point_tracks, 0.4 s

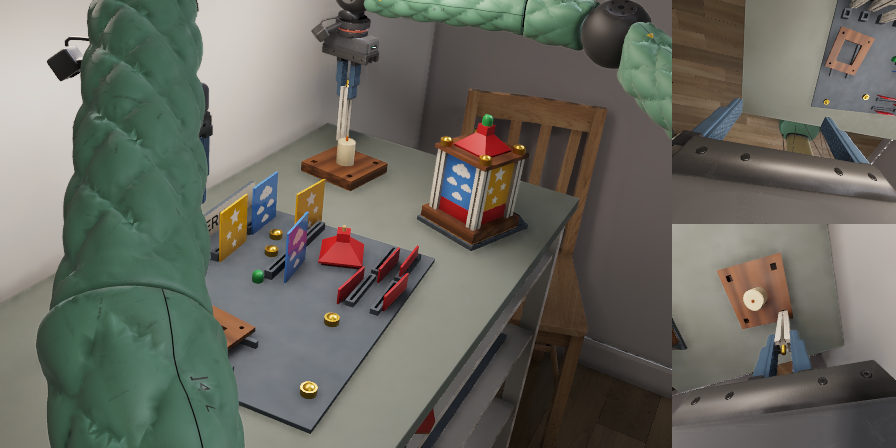R 23 -279 1649, -8 87 49, -79 -35 50, 18. L -174 -11 753, -8 87 48, 52 -37 77, 110. Base. Camera 709, 8 -87 -48
0: (351.0, 33.2, 1.591)
1: (353.0, 92.1, 1.640)
2: (338.7, 87.3, 1.659)
10: (149.2, 91.8, 0.695)
11: (197.6, 188.1, 0.803)
12: (102.3, 237.6, 0.703)
base: (0.000, 0.000, 0.000)

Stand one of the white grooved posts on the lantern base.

0: (350.5, 38.9, 1.596)
1: (349.1, 96.4, 1.649)
2: (341.6, 93.8, 1.659)
